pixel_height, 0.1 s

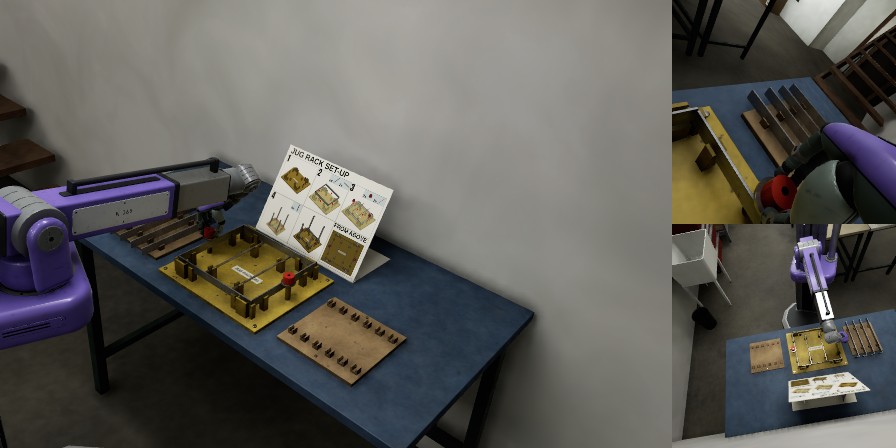R -293 1029 1660, 0 100 0, -95 0 32, 28, tips 15 26 122, 21 69 123, 4 67 123, -13 66 120, -28 68 108. Base. Camera 1105, 4 50 86, 100 -9 0

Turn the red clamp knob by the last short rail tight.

R208230075500500500484t500501500i500497500m500496500r500496500l500496500 B500500500
